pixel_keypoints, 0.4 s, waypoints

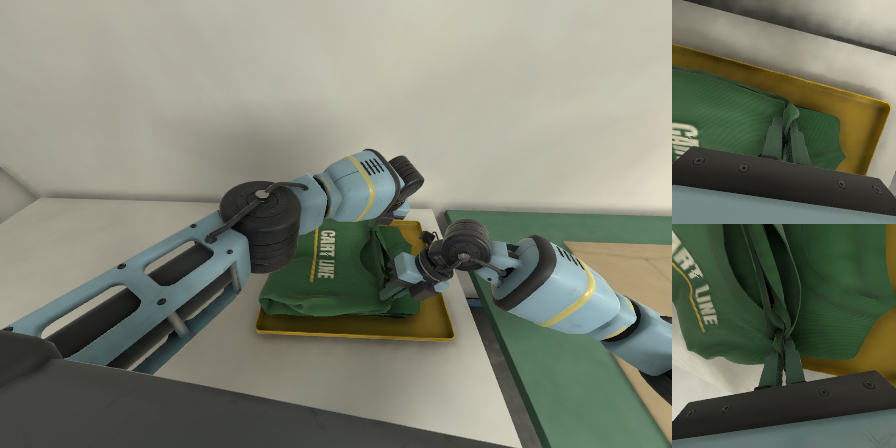R 117 161 509, -49 61 62, 87 35 35, 6. L 112 -1 656, -12 46 88, 99 8 10, 7. Base. Head 9 46. Camera 550, 0 -70 -72

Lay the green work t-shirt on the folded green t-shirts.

R589566499548603502554605497 L550465502540498501534498502 B500500500
